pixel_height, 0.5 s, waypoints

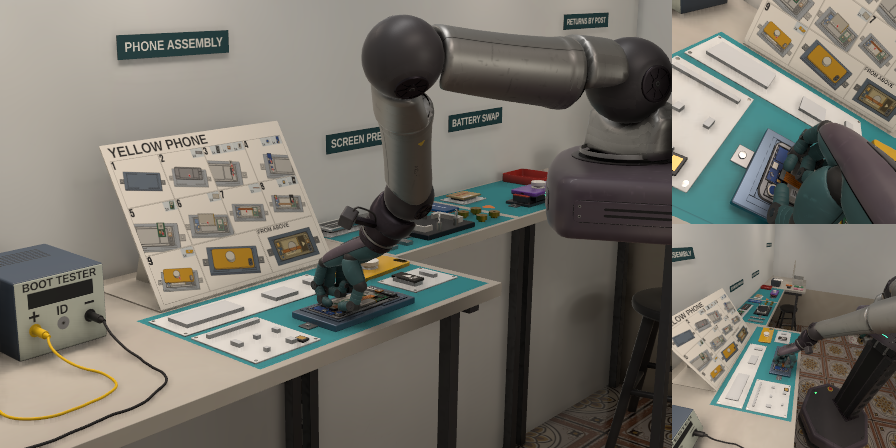R -3 513 1490, -11 99 -11, -71 0 71, 7, tips 18 31 106, 18 63 108, 6 43 74, -10 40 66, -21 39 59. Camera 525, 0 24 97, 100 0 0

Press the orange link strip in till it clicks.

R336311013500500500501t500500500i500500500m500500500r500500500l500501499
